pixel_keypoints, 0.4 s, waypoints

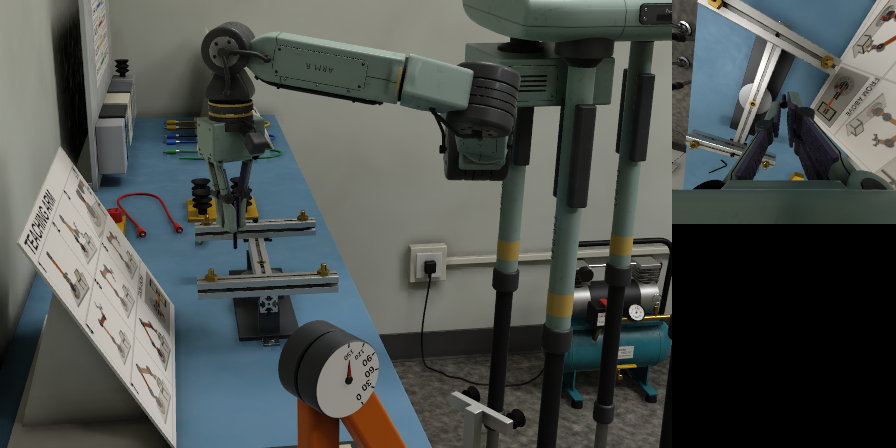R -151 -11 1419, -1 95 31, -83 16 -53, 8. Base. Camera 1452, 1 -95 -32

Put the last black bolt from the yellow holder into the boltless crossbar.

R419380465423499468417505465 B499500500
